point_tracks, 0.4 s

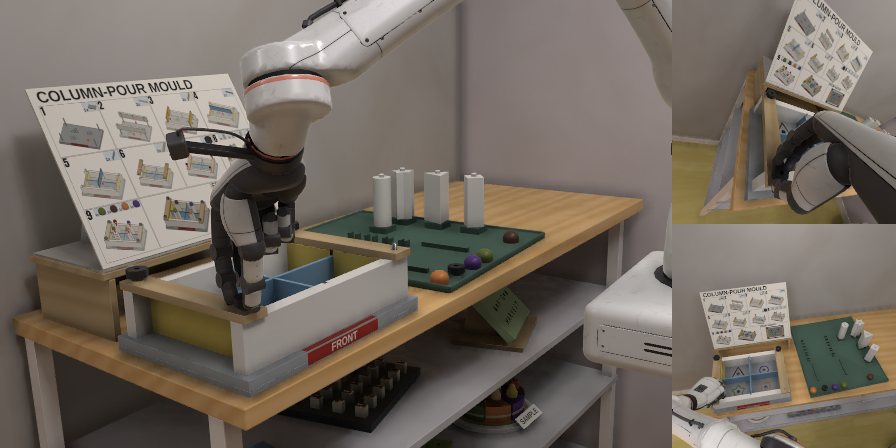R -114 85 944, 2 97 23, -37 -20 91, 19, tips 18 46 176, 35 84 178, 9 88 177, -14 61 79, -31 60 72. Base. Camera 426, -4 -97 -23
0: (238.3, 196.3, 0.917)
1: (247.7, 295.5, 0.927)
2: (239.5, 286.6, 0.962)
3: (0.018, 0.046, 0.176)
4: (0.035, 0.084, 0.178)
5: (0.009, 0.088, 0.177)
6: (-0.014, 0.061, 0.079)
7: (-0.031, 0.060, 0.072)
base: (0.000, 0.000, 0.000)

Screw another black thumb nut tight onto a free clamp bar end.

0: (240.2, 196.3, 0.918)
1: (243.9, 293.9, 0.934)
2: (247.6, 287.7, 0.957)
3: (0.029, 0.079, 0.163)
4: (0.031, 0.067, 0.171)
5: (0.008, 0.073, 0.170)
6: (-0.015, 0.062, 0.078)
7: (-0.030, 0.059, 0.073)
